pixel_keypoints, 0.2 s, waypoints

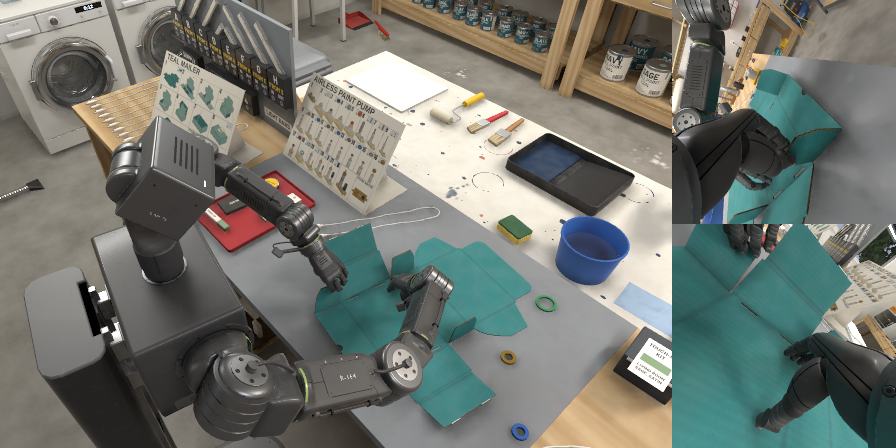R 166 202 1344, 1 71 71, -43 -64 64, 81, tips 13 -7 103, 18 88 105, 3 90 105, -10 90 102, -24 88 86. L -7 158 1305, 27 58 77, -54 -57 62, 0, tips 14 -33 104, 17 -43 105, 5 -43 105, -11 -43 102, -23 -42 92. Base. Camera 1089, 0 -72 -69

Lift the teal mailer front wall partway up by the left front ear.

R566575508571639507554603503t501501501i500501499m500493503r500500500l501500500 L495546509503583507507590508t504468481i499518491m499509496r501506497l500500500 B500500500
